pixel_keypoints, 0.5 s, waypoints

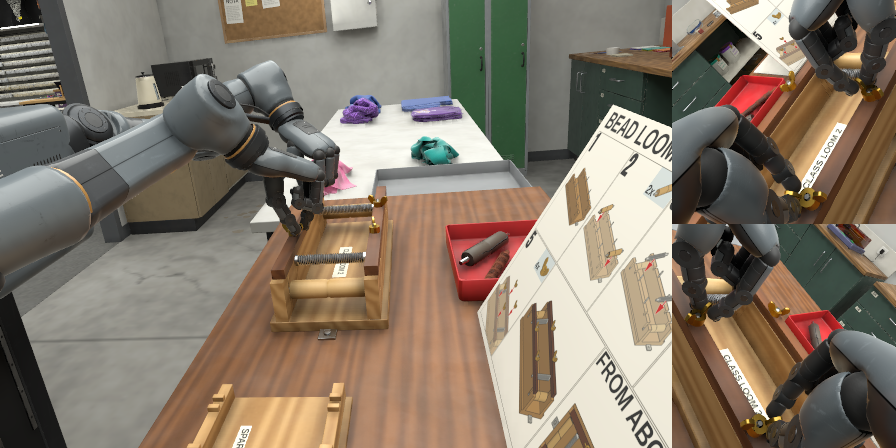R -52 0 779, 14 91 39, 91 -27 32, 0, tips 15 37 123, 24 53 125, 6 45 64, -14 43 56. L -37 -47 906, 9 96 28, -79 -10 60, 0, tips 15 -38 123, 24 -54 125, 6 -45 64, -14 -43 57. Camera 370, -10 -93 -34

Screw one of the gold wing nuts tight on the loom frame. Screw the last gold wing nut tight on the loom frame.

R451383500456502499473494502t501493500i501508500m500499509r500498507 L471355499472458502483459498t501508500i501493500m500501509r500502508
